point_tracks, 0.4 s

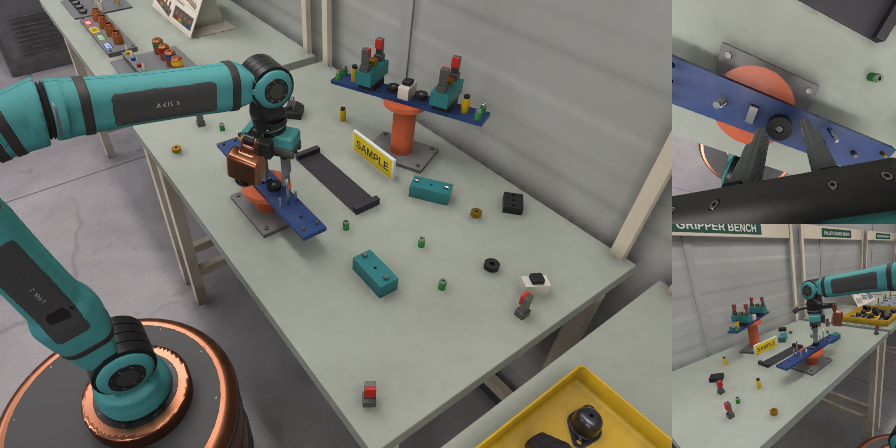R -131 -102 1107, 0 74 67, 95 22 -24, 38. Base. Camera 787, 0 -74 -67
0: (269.7, 128.3, 1.026)
1: (262.4, 173.4, 1.114)
2: (287.1, 178.6, 1.100)
base: (0.000, 0.000, 0.000)

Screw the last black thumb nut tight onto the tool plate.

0: (323.5, 123.4, 1.015)
1: (307.2, 173.5, 1.092)
2: (341.2, 170.6, 1.099)
